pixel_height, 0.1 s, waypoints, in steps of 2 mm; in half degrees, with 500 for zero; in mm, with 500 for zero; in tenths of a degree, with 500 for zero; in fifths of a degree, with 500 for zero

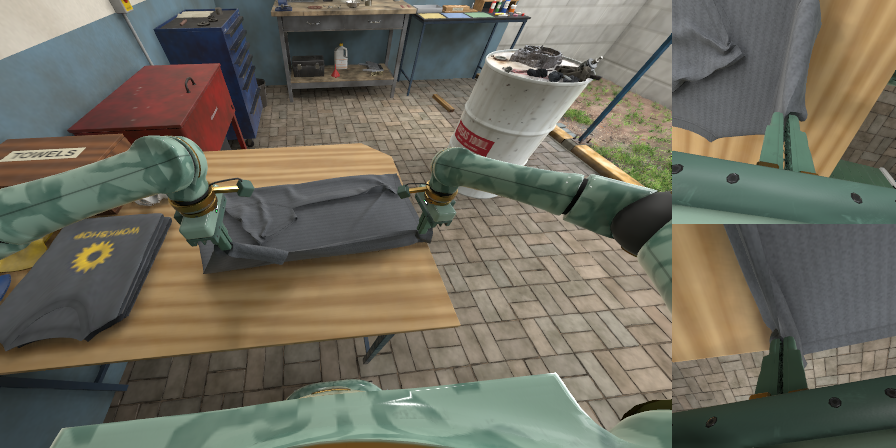R 244 508 380, -1 100 -4, -15 4 99, 2. L -244 415 271, 0 100 -1, 16 -1 -99, 4. Base. Head -5 52. Camera 1361, 0 79 61, 100 0 0

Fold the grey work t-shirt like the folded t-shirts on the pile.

R420221429495500499501 L222222483500500501498 B500500500 E495500
